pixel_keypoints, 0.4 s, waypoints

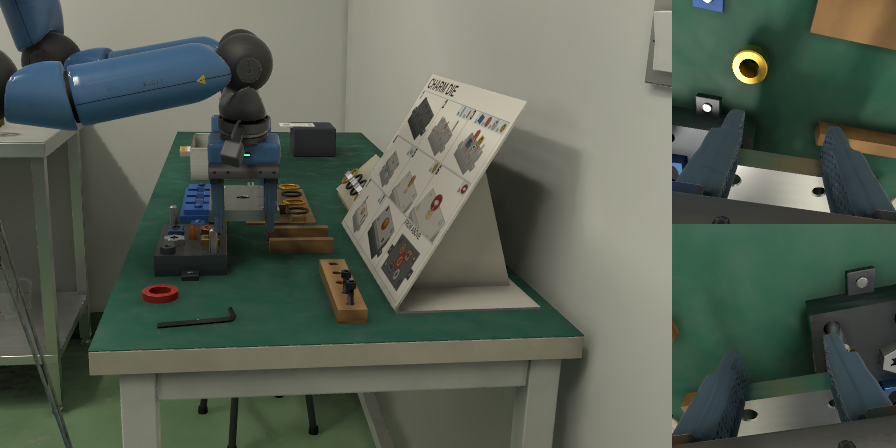R -129 -4 1102, -5 91 42, -99 1 -13, 60. L -155 -55 1293, 0 99 10, 99 -1 14, 59. Base. Camera 361, 2 -97 -26

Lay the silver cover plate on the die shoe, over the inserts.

R359374477390495482332496482 L364340472390453468340453468 B500500500
